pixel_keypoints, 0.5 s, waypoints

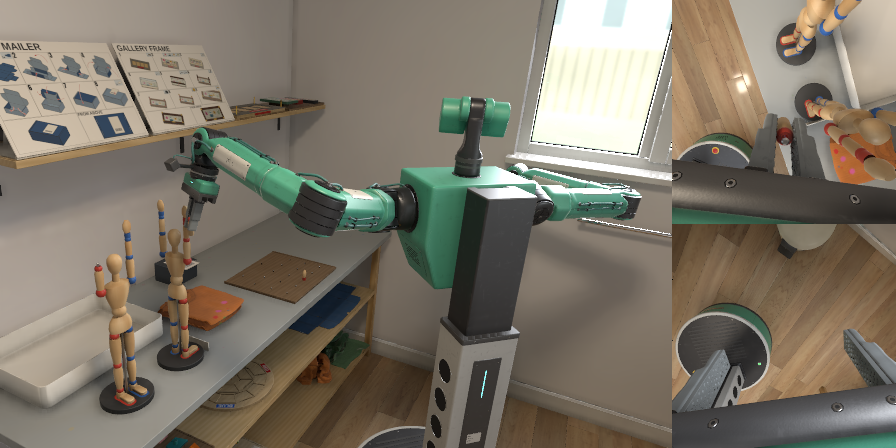R 675 4 1998, -6 94 34, 95 -5 30, 110. L -363 1 1268, -28 94 17, -59 -31 75, 14. Base. Camera 927, 6 -94 -34

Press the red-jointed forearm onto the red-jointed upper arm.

R674457500655501500683499500 L283444415273515414274519421 B500500500
